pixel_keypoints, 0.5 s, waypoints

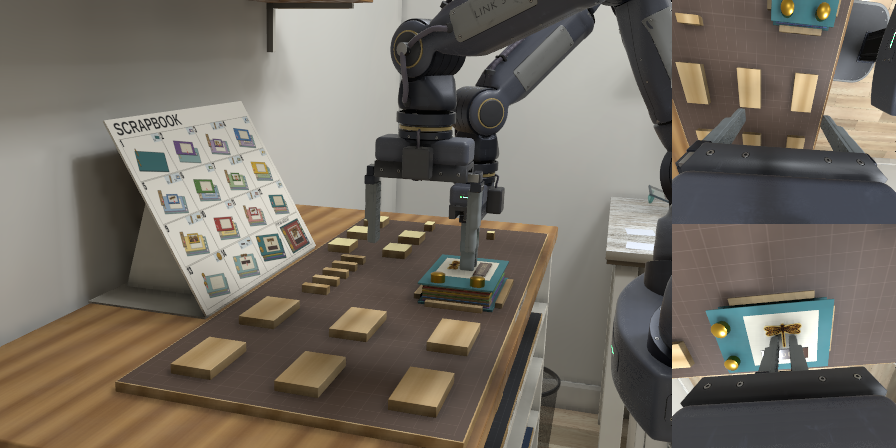R 199 55 1199, -2 97 23, 33 -21 92, 14. L 104 15 973, -1 97 22, 94 9 -32, 110. Base. Camera 374, 1 -97 -22

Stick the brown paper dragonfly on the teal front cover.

R633424499628545505631539494 L588371500 B500500500
